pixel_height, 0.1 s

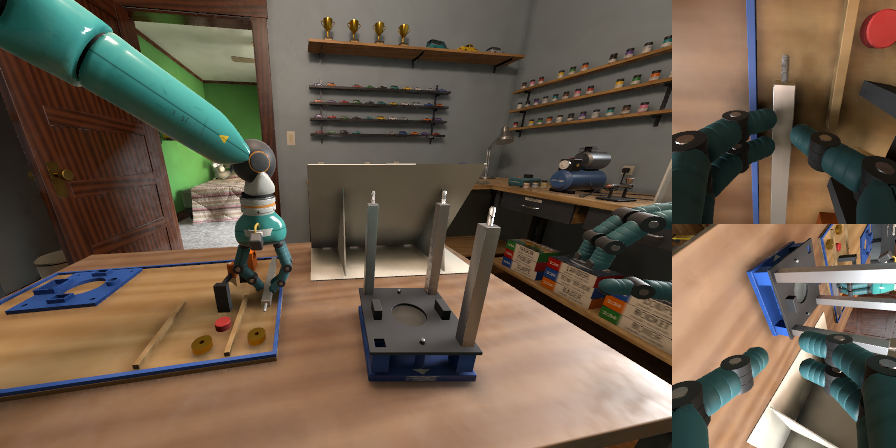R 312 126 229, -75 59 30, -55 -81 22, 22, tips 0 -20 146, 12 19 146, -12 19 146. L -139 246 392, 0 100 -1, -99 0 -17, 10, tips 0 13 143, 12 -13 145, -12 -14 145. Base. Head 19 17. Camera 285, 0 30 96, 100 0 0

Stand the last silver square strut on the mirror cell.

R608269159500500500499t500500499i500500500m500500500 L266288027500500500511t500506503i500494502m500495502 B500500500
